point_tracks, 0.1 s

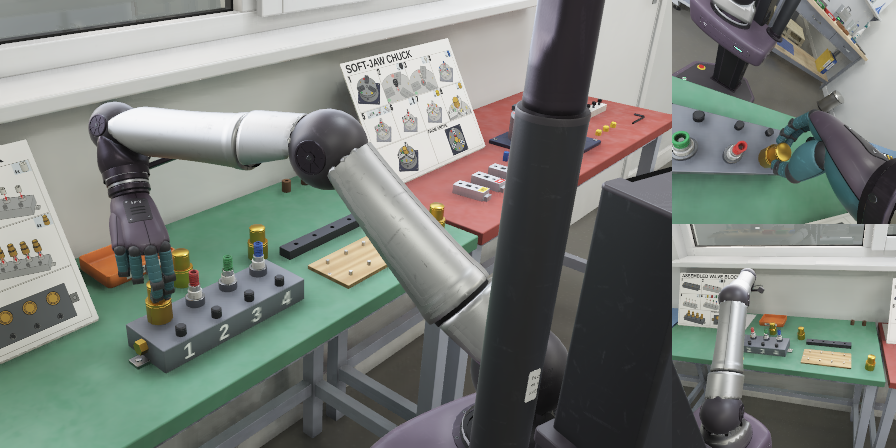R -261 90 1029, -2 90 44, 43 41 -81, 25, tips 15 27 125, 24 66 125, 7 67 126, -10 40 66, -21 39 60. Base. Camera 644, 2 -90 -44
0: (148.4, 210.6, 0.976)
1: (152.9, 277.7, 1.047)
2: (159.8, 292.4, 1.011)
3: (0.015, 0.027, 0.125)
4: (0.024, 0.066, 0.125)
5: (0.007, 0.067, 0.126)
6: (-0.010, 0.040, 0.066)
7: (-0.021, 0.039, 0.060)
base: (0.000, 0.000, 0.000)

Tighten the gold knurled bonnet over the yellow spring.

0: (148.3, 210.7, 0.976)
1: (154.9, 280.3, 1.041)
2: (157.9, 290.0, 1.017)
3: (0.015, 0.027, 0.124)
4: (0.024, 0.061, 0.125)
5: (0.007, 0.063, 0.125)
6: (-0.010, 0.040, 0.065)
